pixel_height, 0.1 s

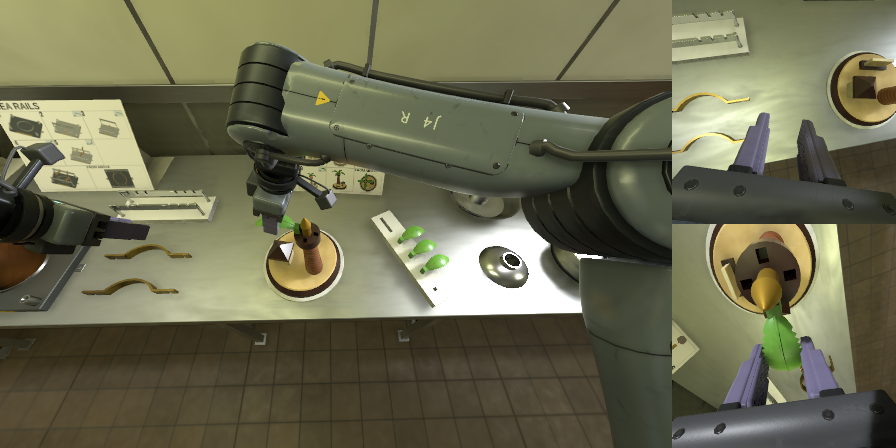R -127 379 269, -26 97 4, -16 0 -99, 36. L -383 351 228, 14 89 43, 95 0 -30, 32. Base. Camera 635, 0 83 56, 100 0 0

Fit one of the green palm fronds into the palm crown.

R274219256500500500512 L130228284 B500500500
